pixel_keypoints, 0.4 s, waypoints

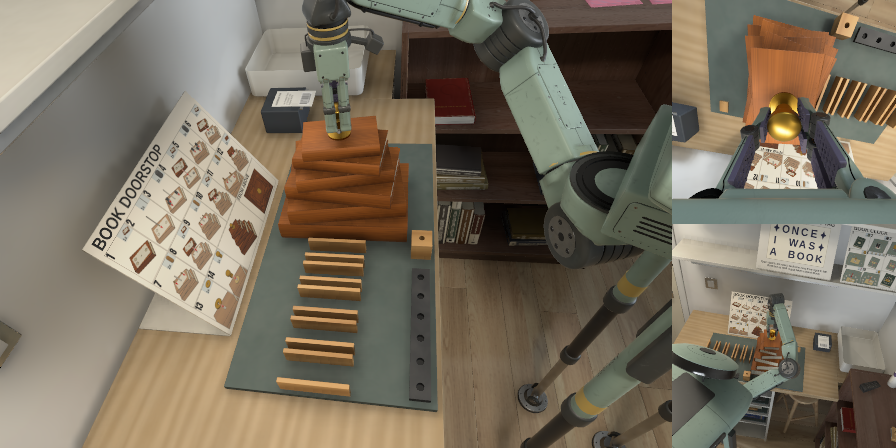R 2 -200 754, 9 64 76, 9 76 -65, 33. Base. Camera 1570, -10 -65 -76

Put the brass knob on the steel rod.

R495249509501336494501346522 B500500500
